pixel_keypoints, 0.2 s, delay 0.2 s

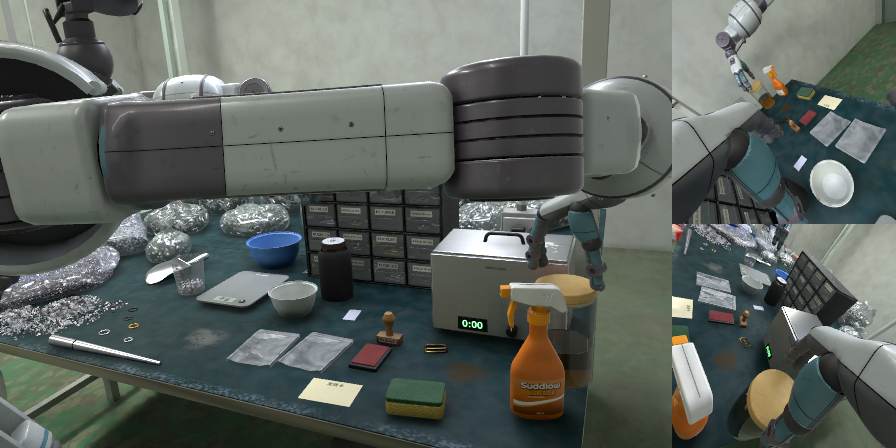R 392 76 949, 8 96 27, -45 -21 87, 106, tips 21 -5 153, 30 122 155, 6 121 154. L -110 -71 1316, 7 96 26, -69 -15 71, 119, tips 21 14 152, 30 -128 154, 6 -130 154. Camera 1293, -7 -96 -27

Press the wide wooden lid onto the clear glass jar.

R730484504758600507700568502t500500500i500499500 L448379500t500500501i500498499m500500500
